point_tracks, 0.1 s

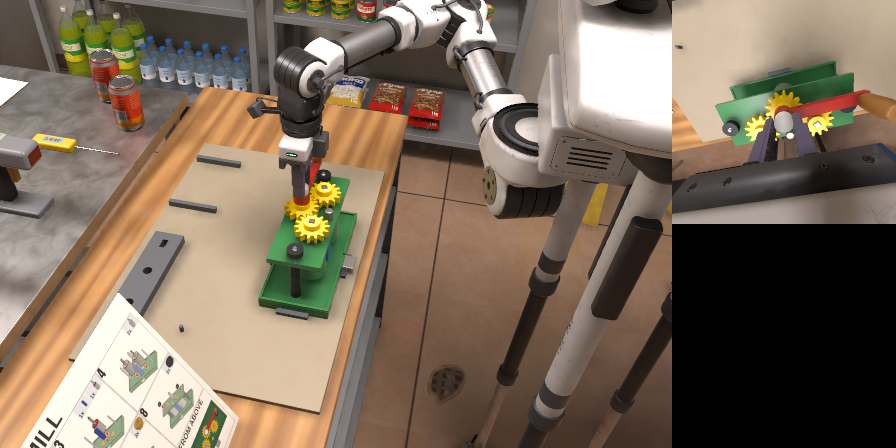R -61 -70 1153, -3 73 68, 22 -66 72, 25. Base. Camera 938, 3 -73 -68
0: (300.0, 127.6, 1.072)
1: (297.2, 191.7, 1.137)
2: (303.7, 176.3, 1.169)
base: (0.000, 0.000, 0.000)

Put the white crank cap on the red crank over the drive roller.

0: (299.9, 129.3, 1.074)
1: (299.0, 188.9, 1.148)
2: (301.9, 182.0, 1.163)
